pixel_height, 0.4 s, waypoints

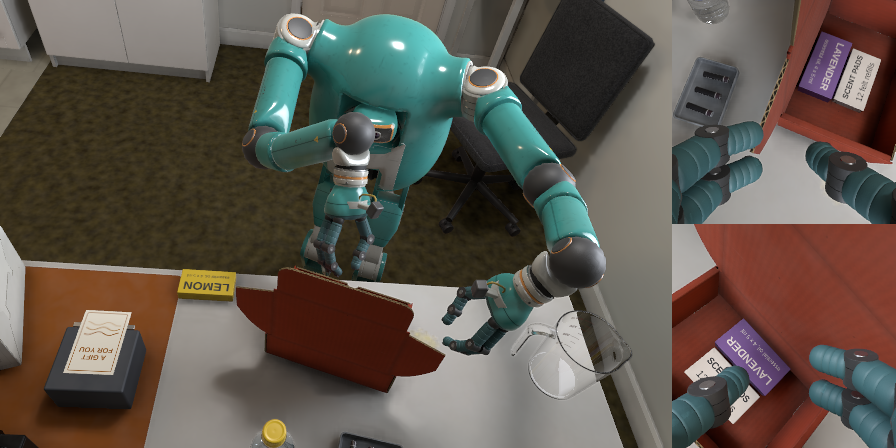R 103 731 528, 3 81 -59, -81 -32 -48, 35, tips 0 -29 146, 12 23 146, -12 22 146. L 287 726 405, -50 86 -2, -6 -1 100, 25, tips 0 22 145, 12 -20 146, -12 -20 146. Base. Camera 991, 9 76 65, 99 -12 0

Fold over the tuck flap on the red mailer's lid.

R339250313492469511493t500504500i500499501m500500500 L452329264500500500501t500500500i500500500m500500500 B500500500
